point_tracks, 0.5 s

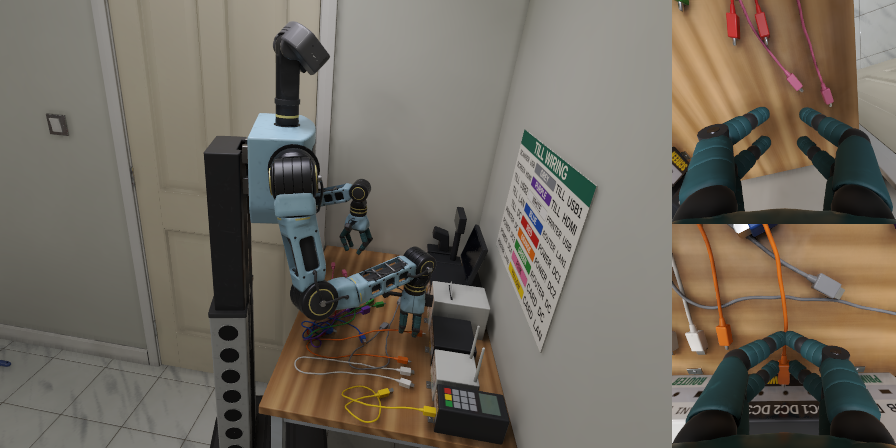R 206 301 1182, -6 91 42, 17 -40 90, 0, tips 19 -3 131, 19 6 131, -19 11 131, -19 -12 131. L 70 85 1508, -6 91 42, -88 -24 40, 30, tips 18 23 131, 19 -23 131, -19 -23 131, -19 23 131. Base. Camera 798, 6 -91 -41
0: (412.7, 293.3, 1.132)
1: (406.9, 330.6, 1.173)
2: (407.0, 326.2, 1.191)
3: (0.019, -0.003, 0.131)
4: (0.019, 0.006, 0.131)
5: (-0.019, 0.011, 0.131)
6: (-0.019, -0.012, 0.131)
10: (356.9, 216.2, 1.458)
11: (347.9, 244.5, 1.518)
12: (360.4, 248.2, 1.498)
13: (0.018, 0.023, 0.131)
14: (0.019, -0.023, 0.131)
15: (-0.019, -0.023, 0.131)
16: (-0.019, 0.023, 0.131)
base: (0.000, 0.000, 0.000)

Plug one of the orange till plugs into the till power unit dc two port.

0: (418.3, 293.9, 1.132)
1: (410.7, 331.0, 1.174)
2: (410.6, 326.6, 1.192)
3: (0.018, 0.026, 0.110)
4: (0.019, -0.034, 0.097)
5: (-0.019, -0.029, 0.100)
6: (-0.019, 0.028, 0.101)
14: (0.019, -0.022, 0.132)
16: (-0.019, 0.024, 0.130)
